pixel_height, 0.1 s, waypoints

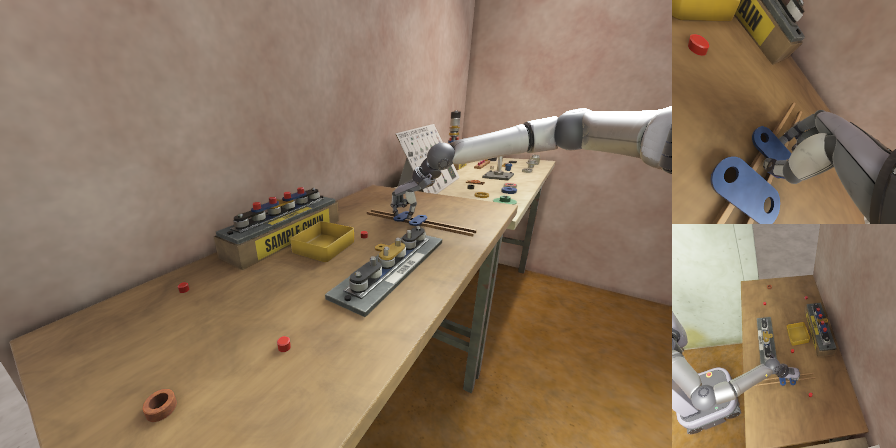R 180 324 844, -1 100 0, -77 0 64, 14, tips 13 20 104, 12 57 105, 6 37 57, -8 34 52. Base. Camera 340, -2 38 93, 100 6 0

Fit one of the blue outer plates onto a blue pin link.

R402207039500500499486t501518494i502483495m500500497r500500499 B500500500
